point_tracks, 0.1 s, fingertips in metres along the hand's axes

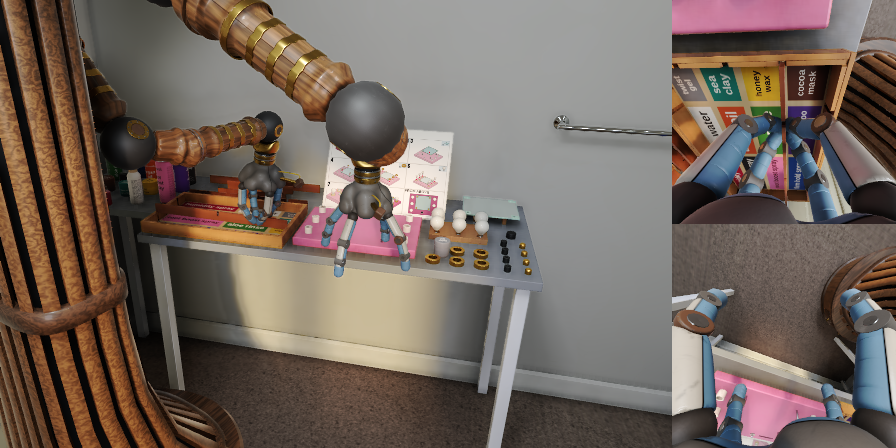R 67 66 1239, -2 92 40, -84 -23 50, 195, tips 0 -110 179, 109 0 179, 0 109 179, -109 0 179. L -229 -17 1526, -16 87 47, 49 48 -72, 5, tips 0 12 177, 12 -1 177, 1 -12 177, -12 1 177. Base. Camera 653, 2 -92 -40
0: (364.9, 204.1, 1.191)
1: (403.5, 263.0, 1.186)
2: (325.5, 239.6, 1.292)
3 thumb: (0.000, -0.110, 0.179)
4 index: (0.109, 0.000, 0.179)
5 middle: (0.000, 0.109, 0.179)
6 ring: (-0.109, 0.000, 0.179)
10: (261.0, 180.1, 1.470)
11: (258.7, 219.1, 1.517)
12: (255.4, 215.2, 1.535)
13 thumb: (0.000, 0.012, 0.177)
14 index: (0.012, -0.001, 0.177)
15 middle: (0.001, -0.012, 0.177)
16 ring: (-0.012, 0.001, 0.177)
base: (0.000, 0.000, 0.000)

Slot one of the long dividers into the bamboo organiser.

0: (364.9, 204.1, 1.191)
1: (403.5, 263.1, 1.186)
2: (325.5, 239.5, 1.292)
10: (260.4, 183.2, 1.475)
11: (258.0, 221.7, 1.523)
12: (255.4, 218.5, 1.538)
13 thumb: (0.002, -0.010, 0.162)
14 index: (-0.019, 0.015, 0.153)
15 middle: (-0.006, 0.018, 0.154)
16 ring: (0.015, -0.012, 0.157)
